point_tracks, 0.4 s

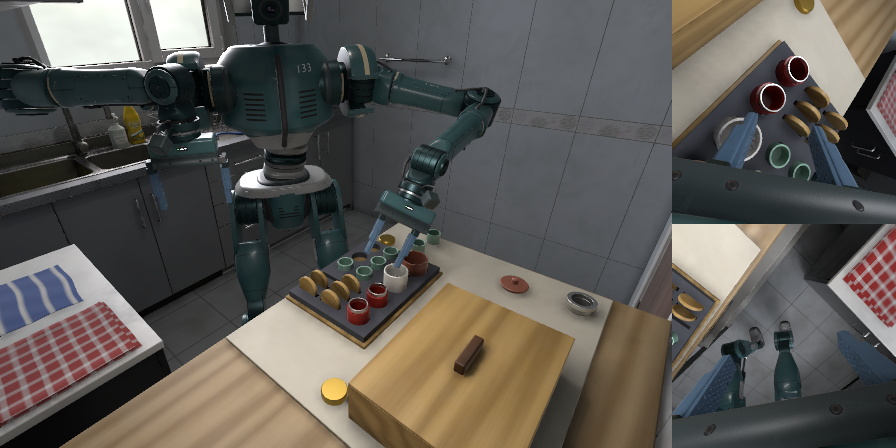R -269 -48 700, 2 88 48, -97 13 -18, 110. L 98 63 742, -43 90 5, -90 -43 -1, 56. Base. Camera 534, -3 -88 -48
0: (181.4, 136.7, 0.642)
1: (230.1, 194.6, 0.711)
2: (159.7, 202.2, 0.688)
10: (408.8, 200.9, 0.736)
11: (366.2, 245.8, 0.742)
12: (399.6, 261.8, 0.742)
base: (0.000, 0.000, 0.000)

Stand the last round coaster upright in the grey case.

0: (181.4, 136.8, 0.642)
1: (230.1, 194.6, 0.711)
2: (159.6, 202.3, 0.687)
10: (440.5, 203.8, 0.718)
11: (397.1, 249.7, 0.710)
12: (421.5, 261.4, 0.751)
